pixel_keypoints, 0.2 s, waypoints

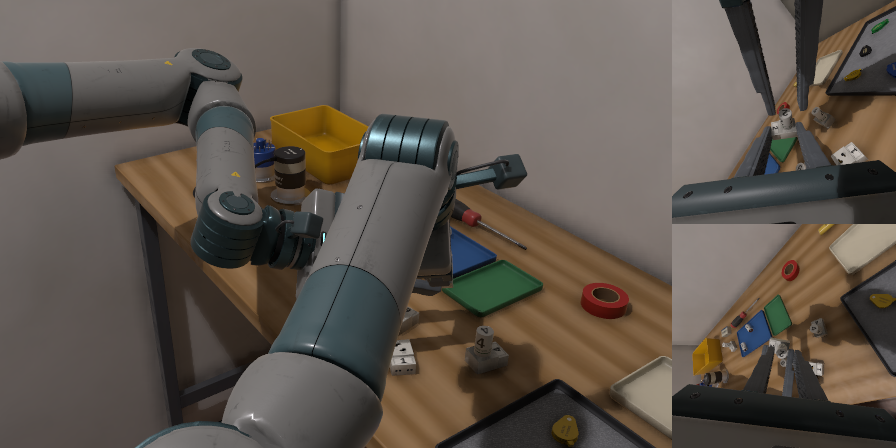R 119 42 830, 23 37 90, -1 92 -38, 35. L 115 54 888, 92 19 35, -4 92 -39, 44. Camera 1392, 1 -87 -49

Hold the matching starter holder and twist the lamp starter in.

R587494459586509471603588465 L479512564560563571555513575
